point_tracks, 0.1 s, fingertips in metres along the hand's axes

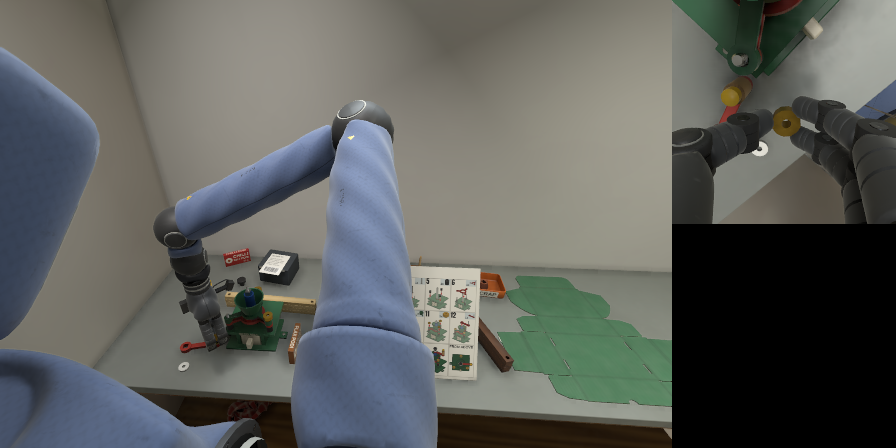R -335 305 858, 0 86 52, 60 41 -69, 15, tips 0 -20 177, 15 16 178, -15 17 178. Base. Camera 798, -1 -86 -51
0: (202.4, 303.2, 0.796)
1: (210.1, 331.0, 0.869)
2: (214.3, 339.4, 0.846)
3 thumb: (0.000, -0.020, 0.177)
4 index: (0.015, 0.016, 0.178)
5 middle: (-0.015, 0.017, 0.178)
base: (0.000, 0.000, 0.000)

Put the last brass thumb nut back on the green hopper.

0: (205.1, 284.3, 0.792)
1: (214.1, 315.4, 0.862)
2: (215.9, 320.4, 0.846)
3 thumb: (0.000, -0.009, 0.172)
4 index: (0.015, 0.005, 0.174)
5 middle: (-0.015, 0.009, 0.175)
base: (0.000, 0.000, 0.001)
